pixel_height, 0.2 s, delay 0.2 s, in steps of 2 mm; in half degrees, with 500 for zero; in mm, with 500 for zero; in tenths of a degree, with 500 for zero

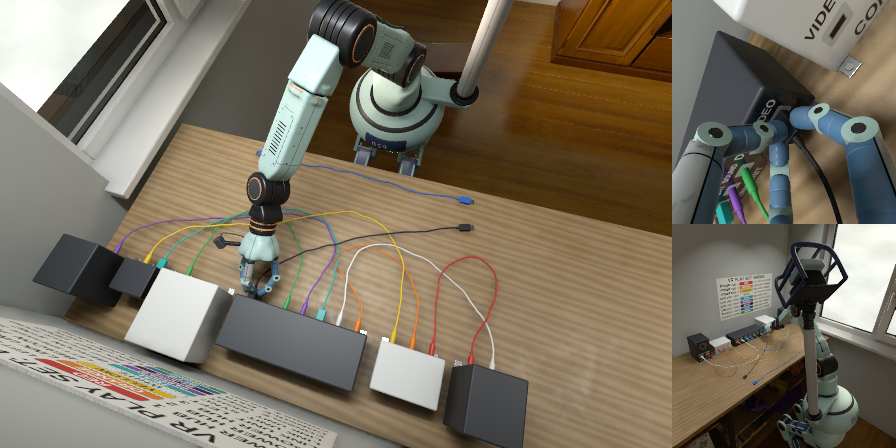R -247 820 202, -23 61 -76, 19 79 58, 11, tips 0 -5 140, 17 5 145, -16 4 144. Base. Camera 1649, -5 91 41, 100 6 0

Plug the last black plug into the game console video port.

R257277426500494500504t500497501i501501500m499502500 B500500500
